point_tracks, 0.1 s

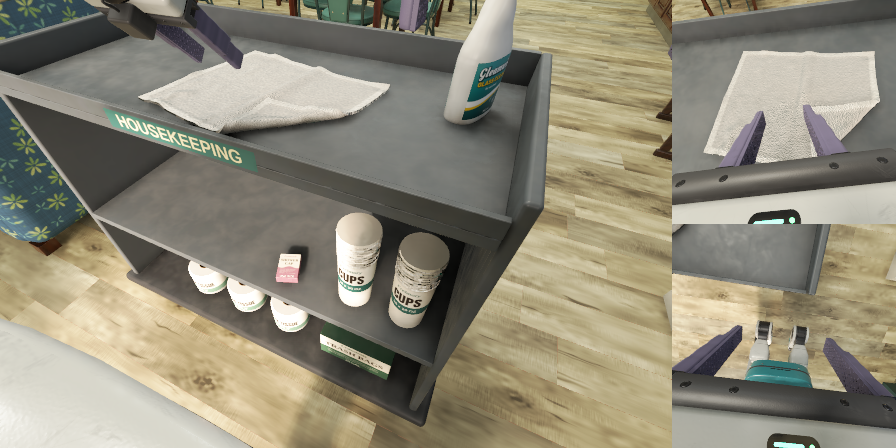R 111 -111 176, 0 69 72, 90 31 -30, 128. L -185 -260 502, 24 1 97, 94 26 -24, 60. Camera 1139, 0 -69 -72
0: (742.7, -489.0, 0.089)
1: (407.9, 1.6, 0.198)
2: (713.4, 36.4, 0.154)
10: (152.7, 1.8, 0.386)
11: (236.7, 57.1, 0.493)
12: (192.4, 50.2, 0.512)

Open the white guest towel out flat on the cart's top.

0: (744.4, -491.6, 0.089)
1: (408.1, 1.1, 0.198)
2: (714.0, 36.1, 0.154)
10: (170.4, -1.9, 0.374)
11: (252.8, 55.7, 0.480)
12: (206.9, 48.8, 0.500)
